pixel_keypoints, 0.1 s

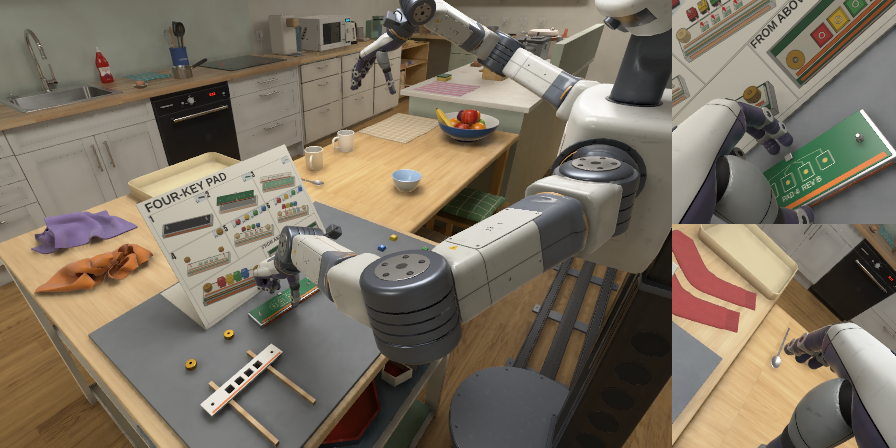R 100 -369 1025, 3 85 53, -83 -28 49, 96, tips 15 -12 123, 21 106 124, 4 106 125, -13 107 122, -28 104 102. L -120 161 870, 3 85 53, 70 36 -62, 59, tips 16 -10 124, 24 -83 126, 6 -83 125, -10 -41 66, -21 -39 59. Base. Camera 633, -3 -85 -53

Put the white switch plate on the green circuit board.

L441533487456608490436586486t500497501i500502500m500502500r500500500l500500500
